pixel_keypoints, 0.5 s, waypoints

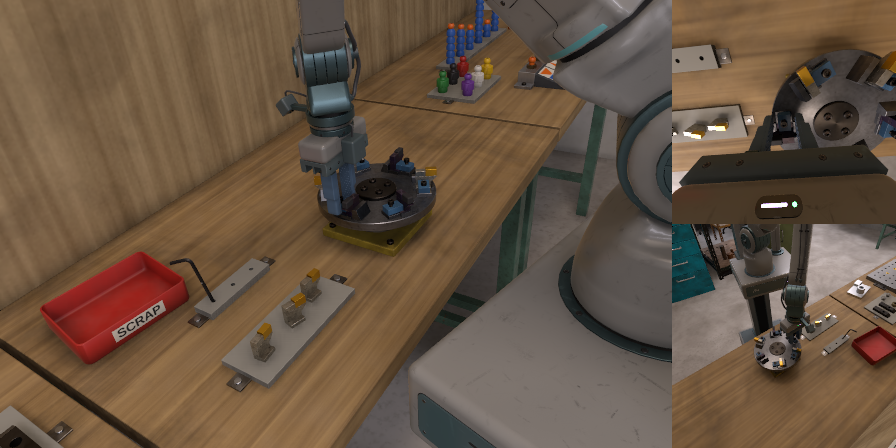R 9 -37 844, 12 83 54, 56 -51 65, 30. Base. Camera 525, -10 -83 -55

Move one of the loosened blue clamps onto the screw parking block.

R495357500501468512508458489 B500500500
